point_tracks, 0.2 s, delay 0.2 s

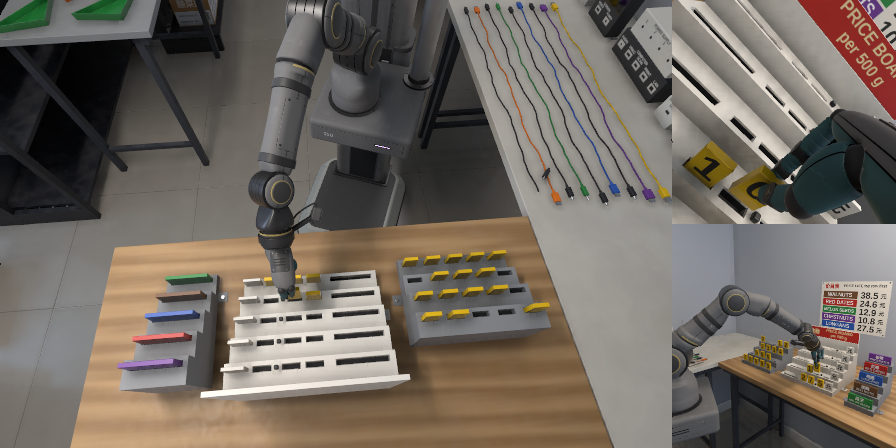R -90 135 716, 2 58 81, 6 81 -59, 0, tips 13 28 105, 14 43 105, 5 38 52. Base. Camera 1625, -1 -46 -89
0: (281.4, 260.5, 0.619)
1: (290.1, 285.9, 0.722)
2: (289.9, 295.2, 0.710)
3: (0.013, 0.028, 0.105)
4: (0.014, 0.043, 0.105)
5: (0.005, 0.038, 0.052)
base: (0.000, 0.000, 0.000)

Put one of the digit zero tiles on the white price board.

0: (282.1, 265.6, 0.618)
1: (290.6, 287.5, 0.724)
2: (290.4, 296.9, 0.713)
3: (0.015, 0.038, 0.102)
4: (0.014, 0.040, 0.103)
